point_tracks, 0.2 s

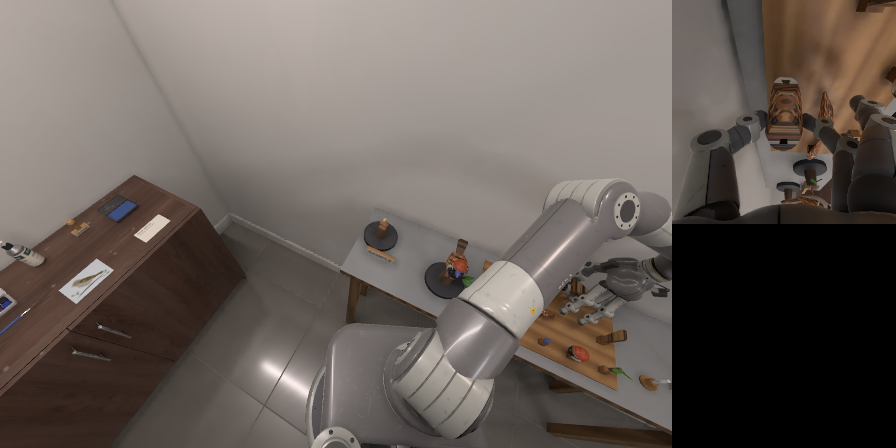R 747 199 807, -22 44 87, -47 73 -49, 40, tips 0 -33 175, 30 94 176, 0 31 178, -30 95 176. Base. Camera 1719, 0 -58 -82
0: (620.6, 276.8, 0.703)
1: (575.3, 278.9, 0.822)
2: (575.0, 295.4, 0.792)
3: (0.000, -0.033, 0.175)
4: (0.030, 0.094, 0.176)
5: (0.000, 0.031, 0.178)
6: (-0.030, 0.095, 0.176)
base: (0.000, 0.000, 0.000)

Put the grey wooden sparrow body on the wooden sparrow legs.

0: (618.7, 274.2, 0.698)
1: (572.3, 277.8, 0.814)
2: (572.7, 290.8, 0.791)
3: (0.000, -0.019, 0.172)
5: (0.000, 0.010, 0.172)
